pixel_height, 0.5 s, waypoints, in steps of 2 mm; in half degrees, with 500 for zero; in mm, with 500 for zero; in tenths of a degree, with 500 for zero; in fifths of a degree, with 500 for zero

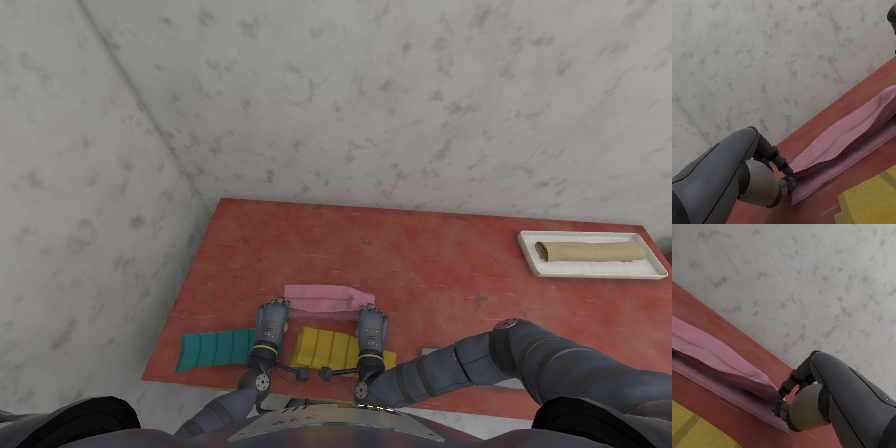R 81 765 243, 7 77 63, 8 -64 77, 0, tips 16 37 124, 17 53 125, 7 44 67, -10 41 59, -21 41 54. L -141 768 261, 7 76 64, -8 65 -76, 0, tips 15 -36 124, 17 -52 125, 7 -44 68, -10 -41 60, -22 -40 54. Base. Head 0 54. Camera 1596, 0 81 58, 100 0 0

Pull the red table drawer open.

R364311417500500500508t499494500i498511500m500499506r500499507l500499505 L285305415500500500507t500506500i497489500m499500507r500501505l500501504 B500500500 E499500
